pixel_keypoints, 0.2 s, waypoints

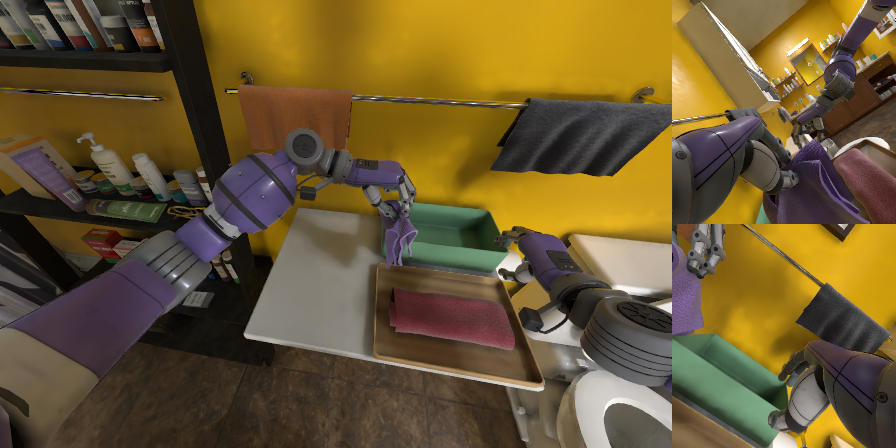R 350 69 466, 8 21 97, 13 -97 20, 44, tips 15 17 124, 24 76 125, 6 77 125, -10 40 66. L 132 -27 459, 54 64 54, -83 32 46, 5, tips 20 -34 125, 24 -54 126, 6 -53 125, -10 -43 56. Base. Head 9 45. Camera 534, 0 -71 -70

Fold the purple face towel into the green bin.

R715540501666569502665527500t500500500r500500500 L537410500559481497568477503t497478492i497512495m500508495r500500501 B501498500 E501500
